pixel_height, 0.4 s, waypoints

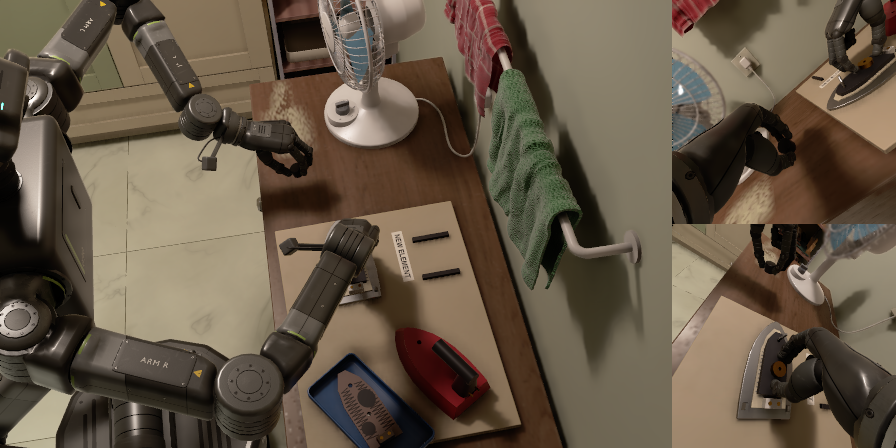R -56 1288 825, 0 100 0, 10 0 100, 35, tips 15 22 124, 23 72 125, 6 72 125, -10 41 65, -21 39 60. L -164 1271 1038, 37 93 -1, -93 37 4, 20, tips 15 -29 124, 23 -62 126, 6 -65 126, -10 -41 64, -21 -39 58. Camera 1343, -5 82 58, 100 6 0

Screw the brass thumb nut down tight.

R348260052501429500489t500505500i500495500m500495500r500500500l500500500 L295168072500500500497t500497499i500501500m500502499r500500500l500500500
